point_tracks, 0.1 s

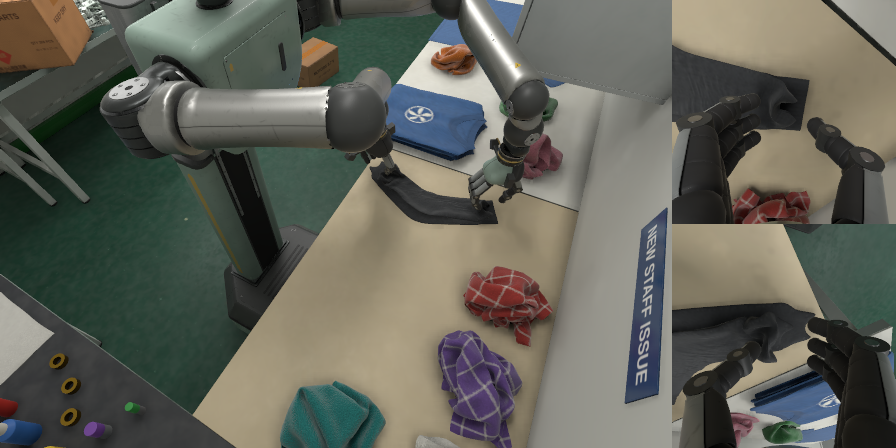R 130 -180 1048, 19 37 91, -57 -72 41, 49, tips 0 -34 145, 23 33 147, 0 33 146, -23 33 147. L 411 -69 956, 4 58 81, 100 0 -6, 49, tips 0 34 145, 23 -32 146, 0 -33 146, -23 -32 147. Base. Camera 1592, -4 -59 -81
0: (375.5, 137.6, 0.939)
1: (386.6, 169.2, 1.034)
2: (372.1, 154.0, 1.062)
3: (0.000, -0.034, 0.145)
4: (0.023, 0.033, 0.147)
5: (0.000, 0.033, 0.146)
6: (-0.023, 0.033, 0.147)
10: (504.3, 165.2, 0.859)
11: (502.3, 197.2, 0.954)
12: (475.8, 197.2, 0.958)
13: (0.000, 0.034, 0.145)
14: (0.023, -0.032, 0.146)
15: (0.000, -0.033, 0.146)
16: (-0.023, -0.032, 0.147)
base: (0.000, 0.000, 0.000)

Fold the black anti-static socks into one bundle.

0: (375.5, 134.2, 0.928)
1: (386.8, 166.5, 1.023)
2: (372.0, 151.1, 1.052)
6: (-0.023, 0.032, 0.147)
10: (506.8, 161.3, 0.848)
11: (504.6, 194.0, 0.944)
12: (477.6, 194.0, 0.948)
13: (0.000, 0.035, 0.145)
